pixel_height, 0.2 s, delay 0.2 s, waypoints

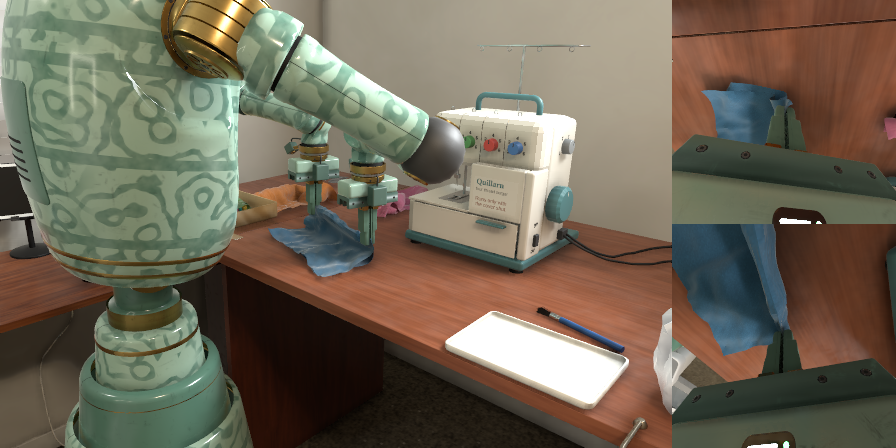R 64 363 1036, 2 100 0, 88 -1 48, 2. L -51 364 1246, -1 100 0, 87 1 48, 2. Base. Camera 416, 0 31 95, 100 0 0

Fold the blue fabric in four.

R381247026501500500502 L325216026500499499502
